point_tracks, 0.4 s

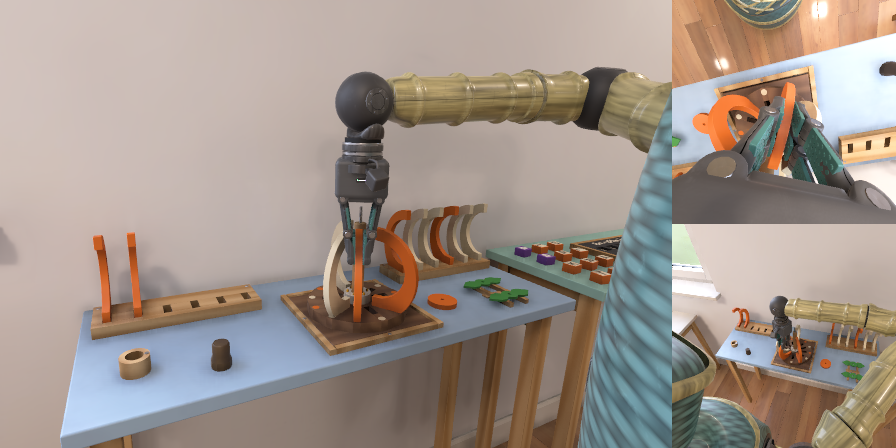R 38 43 668, -2 97 24, -100 -3 4, 12. Camera 348, 3 -97 -24
0: (361.0, 175.6, 0.639)
1: (368.1, 249.4, 0.667)
2: (348.3, 248.7, 0.668)

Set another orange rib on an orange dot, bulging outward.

0: (361.7, 160.7, 0.633)
1: (373.2, 235.9, 0.661)
2: (344.5, 234.9, 0.663)
